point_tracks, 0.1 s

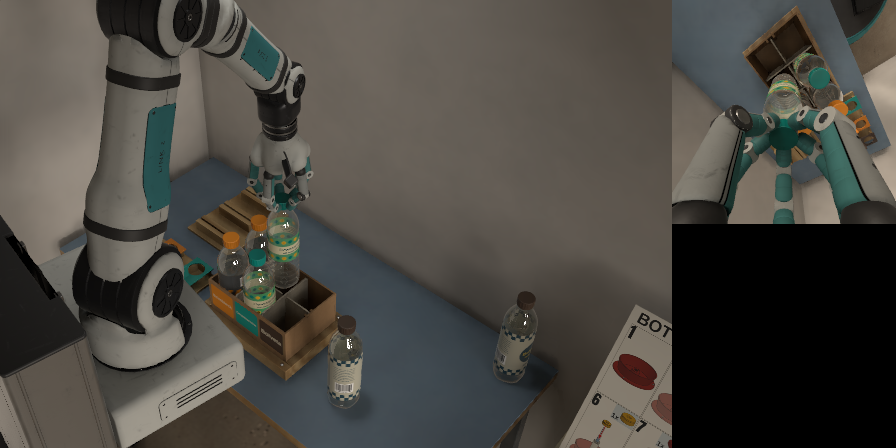R -99 -47 1517, -2 74 67, -75 -45 47, 26, tips 0 -21 146, 20 -6 146, 12 17 146, -13 17 147, -20 -7 146. Base. Camera 1294, 2 -74 -67
0: (279.4, 144.3, 1.436)
1: (290.0, 202.7, 1.506)
2: (271.9, 191.7, 1.528)
3: (0.000, -0.021, 0.146)
4: (0.020, -0.006, 0.146)
5: (0.012, 0.017, 0.146)
6: (-0.013, 0.017, 0.147)
7: (-0.020, -0.007, 0.146)
base: (0.000, 0.000, 0.000)

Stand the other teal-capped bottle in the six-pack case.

0: (279.3, 153.5, 1.448)
1: (286.9, 209.1, 1.522)
2: (274.8, 201.7, 1.536)
3: (0.000, -0.009, 0.141)
4: (0.007, -0.002, 0.139)
5: (0.002, 0.005, 0.138)
6: (-0.004, 0.003, 0.139)
7: (-0.005, -0.002, 0.138)
